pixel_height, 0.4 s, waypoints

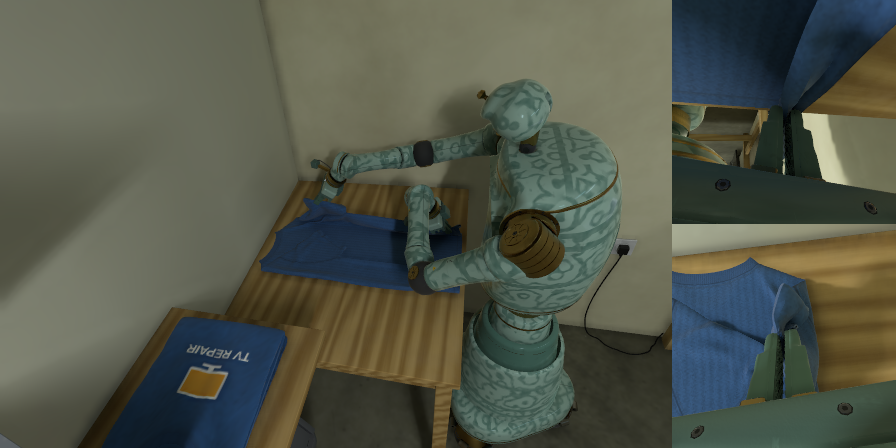R -177 898 1203, -58 79 21, 20 -12 97, 4. L 268 987 1083, 51 85 16, 11 -25 96, 4. Base. Camera 1042, -8 64 76, 99 12 0

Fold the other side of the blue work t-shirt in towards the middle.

R315209130501492500502 L447231051499500503502 B500500500
